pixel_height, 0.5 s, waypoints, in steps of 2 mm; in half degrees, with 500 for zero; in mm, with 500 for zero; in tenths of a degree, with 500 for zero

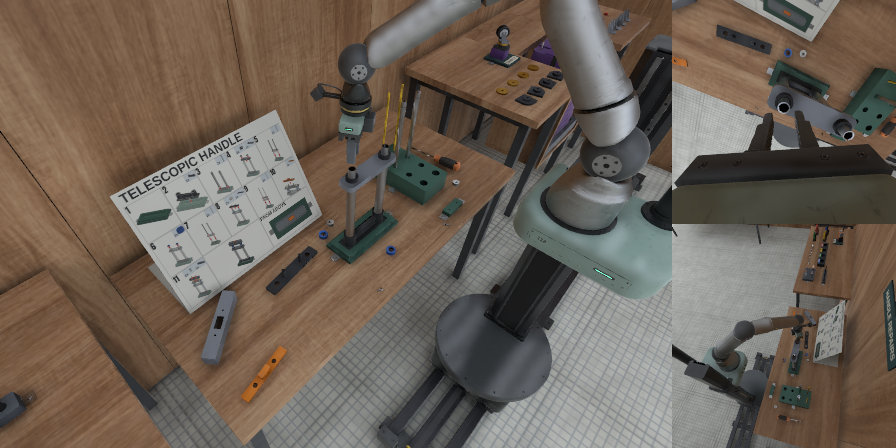R 42 600 772, 0 100 0, 25 0 97, 28. Base. Camera 1633, 0 74 67, 100 0 0

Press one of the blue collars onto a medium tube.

R352144530500500500500
